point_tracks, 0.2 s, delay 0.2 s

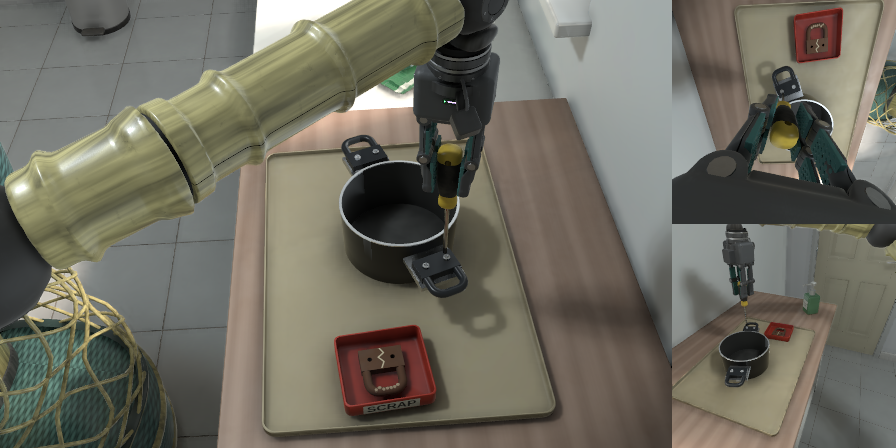R 131 -64 863, 5 68 73, -96 -16 22, 27. Camera 836, -5 -68 -73
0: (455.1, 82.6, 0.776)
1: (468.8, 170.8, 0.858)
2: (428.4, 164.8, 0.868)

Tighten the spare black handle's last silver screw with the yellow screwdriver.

0: (454.1, 84.4, 0.773)
1: (460.9, 163.4, 0.867)
2: (435.0, 176.4, 0.854)
